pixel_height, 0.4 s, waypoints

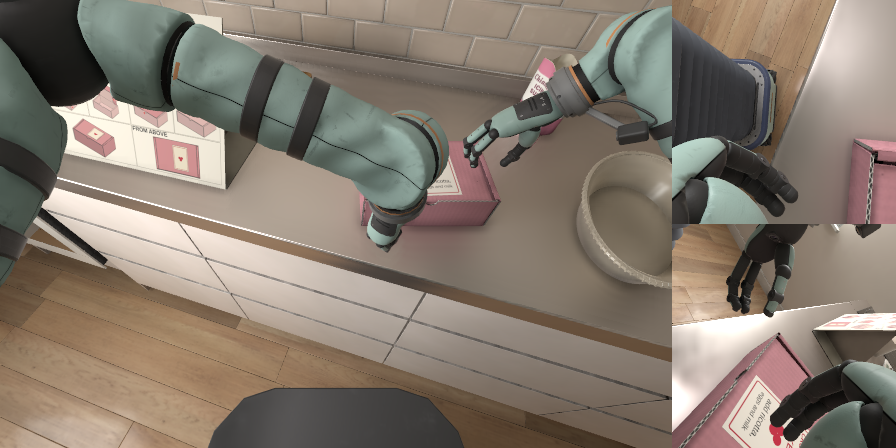R 246 347 366, 0 99 10, -100 -1 4, 36, tips 13 15 105, 18 63 105, 3 64 106. L 97 384 282, 49 61 62, 37 -79 48, 37, tips 13 -14 105, 18 -63 106, 4 -64 105. Base. Head 0 49. Camera 488, 0 82 57, 100 0 0

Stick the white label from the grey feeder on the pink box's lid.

R555140167500500500508t500496500i500505500m500504500 L339193164499500501507t500503500i500495500m500496500 B500500500
